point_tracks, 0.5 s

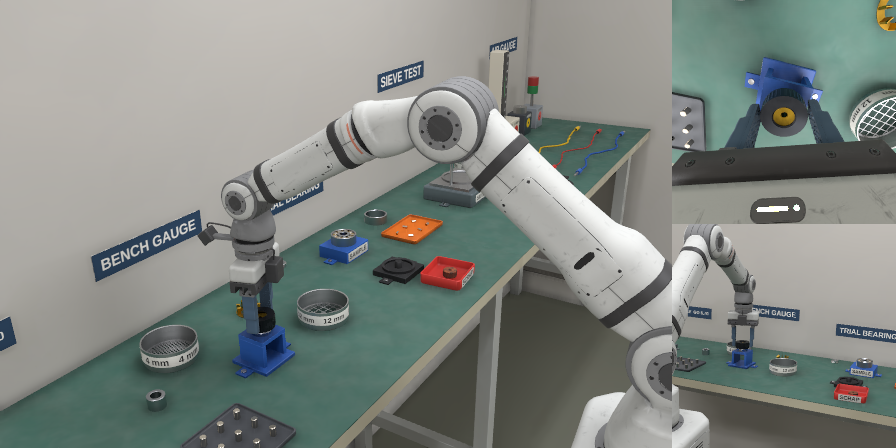R -132 161 1170, 3 92 38, 28 -37 89, 54. Camera 675, -3 -92 -38
0: (253.3, 253.0, 1.125)
1: (250.6, 326.8, 1.138)
2: (266.7, 305.7, 1.203)

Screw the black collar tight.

0: (253.7, 253.4, 1.126)
1: (257.9, 328.3, 1.134)
2: (260.7, 305.1, 1.208)
